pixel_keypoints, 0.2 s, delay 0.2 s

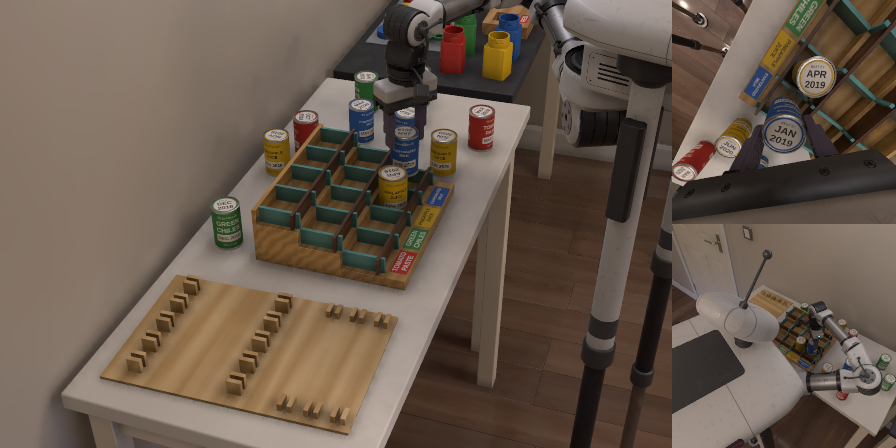R 130 -165 1823, 3 82 57, -87 30 -38, 53. Base. Camera 1056, -3 -82 -57

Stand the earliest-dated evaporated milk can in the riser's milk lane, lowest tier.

R568290503581369502553382504 B500500500
